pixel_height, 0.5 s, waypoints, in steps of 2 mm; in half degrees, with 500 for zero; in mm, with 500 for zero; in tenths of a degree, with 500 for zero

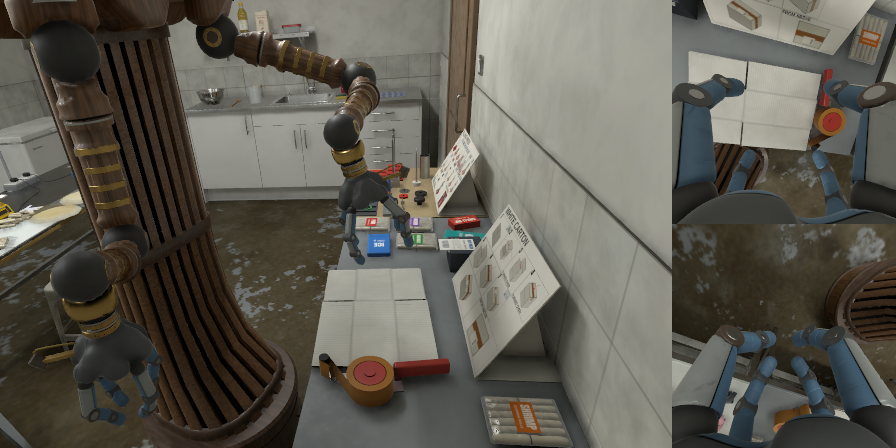R -427 617 570, 0 100 0, 45 0 89, 39, tips 0 -30 179, 29 0 178, 0 29 178, -29 0 178. L 72 503 937, 27 96 -9, 73 -27 -63, 149, tips 0 84 179, 84 0 179, 0 -84 179, -84 0 179. Base. Camera 1544, -3 43 90, 100 7 0

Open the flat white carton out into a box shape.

R132402463500500500499t500501499i500500500m500500500r500500500 L381228526513506505501t500500500i501500500m500500500r499500500 B500500500
